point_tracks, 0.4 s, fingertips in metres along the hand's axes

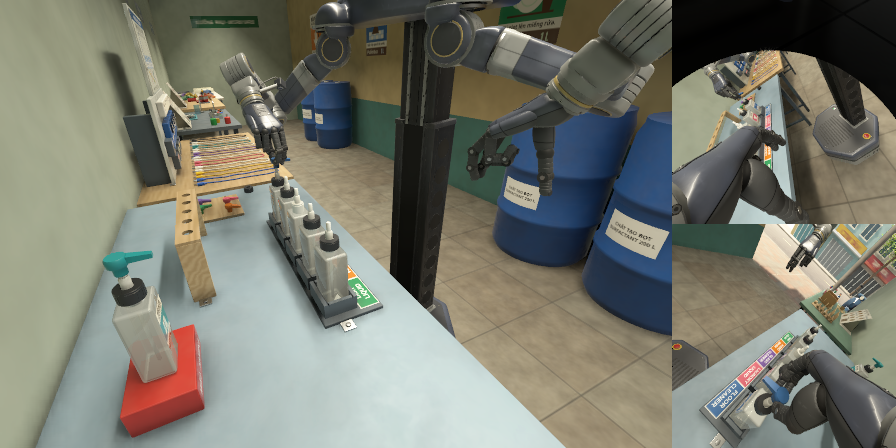R -157 -170 813, 5 88 46, 60 34 -72, 17, tips 15 31 124, 23 63 125, 6 63 125, -10 42 56, -22 42 51. L 284 -73 512, 5 88 47, 62 34 -71, 94, tips 15 8 124, 24 -101 125, 6 -101 125, -10 -40 66, -21 -39 60. Base. Camera 1222, -5 -88 -46
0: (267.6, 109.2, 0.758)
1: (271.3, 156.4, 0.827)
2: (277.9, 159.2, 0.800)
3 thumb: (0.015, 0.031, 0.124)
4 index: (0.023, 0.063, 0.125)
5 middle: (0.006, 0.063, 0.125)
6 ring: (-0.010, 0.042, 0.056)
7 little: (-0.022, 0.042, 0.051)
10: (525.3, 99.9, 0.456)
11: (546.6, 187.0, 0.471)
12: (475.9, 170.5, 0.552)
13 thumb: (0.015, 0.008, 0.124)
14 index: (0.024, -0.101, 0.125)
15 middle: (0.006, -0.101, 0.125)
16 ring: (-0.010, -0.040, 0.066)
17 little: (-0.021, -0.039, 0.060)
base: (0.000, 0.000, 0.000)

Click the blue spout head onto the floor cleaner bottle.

0: (268.1, 110.8, 0.760)
1: (272.8, 158.4, 0.823)
2: (276.7, 160.0, 0.808)
3 thumb: (0.016, 0.051, 0.116)
4 index: (0.022, 0.051, 0.122)
5 middle: (0.005, 0.054, 0.120)
6 ring: (-0.010, 0.043, 0.056)
10: (525.3, 99.9, 0.456)
11: (546.6, 187.0, 0.471)
12: (475.8, 170.5, 0.552)
13 thumb: (0.015, 0.008, 0.125)
14 index: (0.024, -0.101, 0.126)
